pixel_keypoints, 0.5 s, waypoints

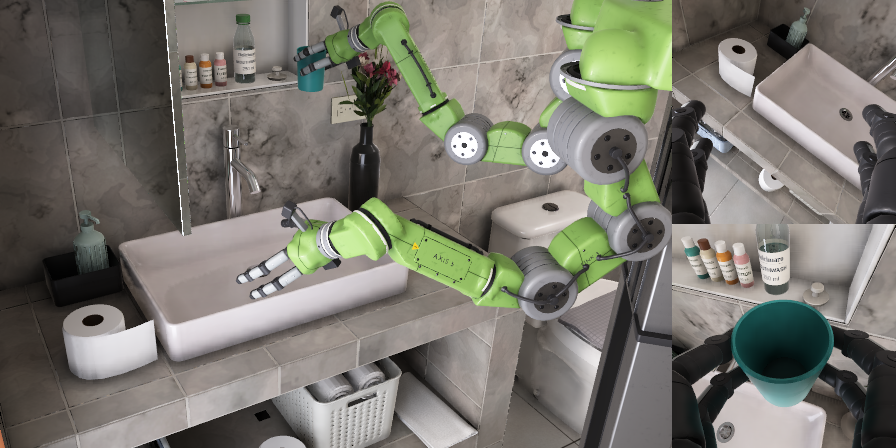R -56 -393 1714, -69 17 71, 64 -33 70, 62, tips 18 -40 146, 18 38 146, -18 37 146, -18 -38 146. L -113 59 1249, -68 20 70, 46 -64 62, 126, tips 18 74 147, 18 -74 147, -18 -74 147, -18 74 147. Camera 945, 3 -89 -46

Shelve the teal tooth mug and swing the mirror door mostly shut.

R461229550426256560447250548t500516497i500475494m500476494r500525494 L480529500456508500414590500
